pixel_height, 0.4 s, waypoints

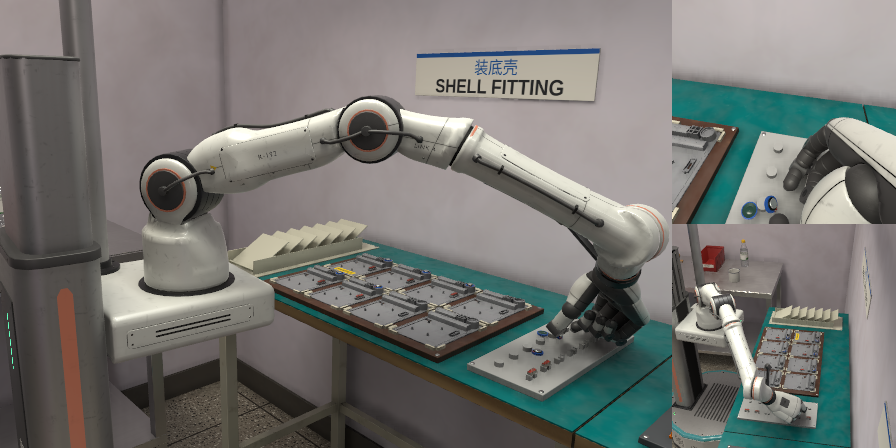R 429 441 1026, -40 86 32, 80 15 58, 16, tips 24 40 155, 25 93 156, 9 62 105, -14 57 94, -30 56 85. Base. Camera 456, 0 23 97, 100 -2 0

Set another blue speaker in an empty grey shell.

R564336009500500500499t500500500i500500500m500500500r500500500l500500500 B499500500
